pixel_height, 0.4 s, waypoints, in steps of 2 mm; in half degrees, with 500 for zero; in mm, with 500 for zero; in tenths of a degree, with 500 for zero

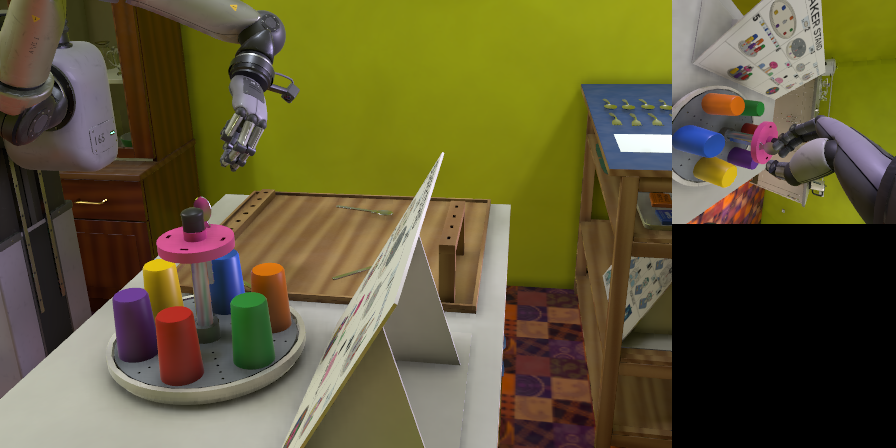R -162 290 1004, -53 82 -21, 38 0 -93, 13, tips 12 26 104, 20 52 105, 5 52 105, -8 34 56. Base. Camera 1336, -2 37 93, 100 4 0

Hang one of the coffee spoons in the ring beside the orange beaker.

R212166523508541463501t500500500i500501500m500500500r500500500 B500500500
